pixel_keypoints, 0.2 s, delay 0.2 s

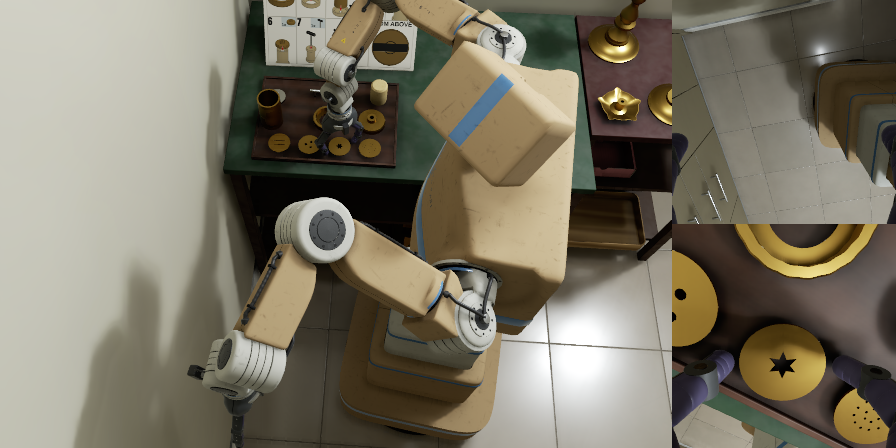R 10 -208 1670, 1 44 90, 90 -39 18, 66, tips 0 -42 146, 0 41 146. L -149 308 1117, 1 44 90, 22 -88 43, 126, tips 0 75 146, 0 -74 147. Base. Camera 1432, -1 -44 -90

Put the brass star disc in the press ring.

R503341500490389501514374499t500509500i500491500 L405738501 B500500500
